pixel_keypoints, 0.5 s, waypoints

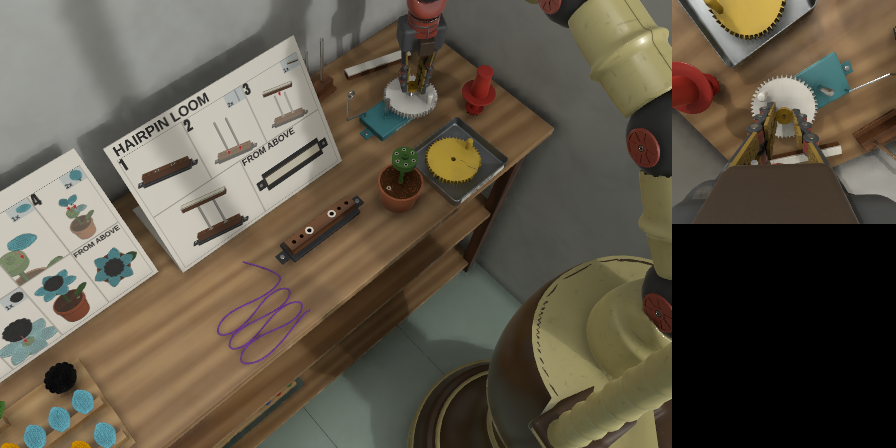R 173 -318 1401, -1 50 87, -98 17 -11, 25. Base. Camera 1145, 1 -49 -87

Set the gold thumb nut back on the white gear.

R581234507582291507567295507 B500500500
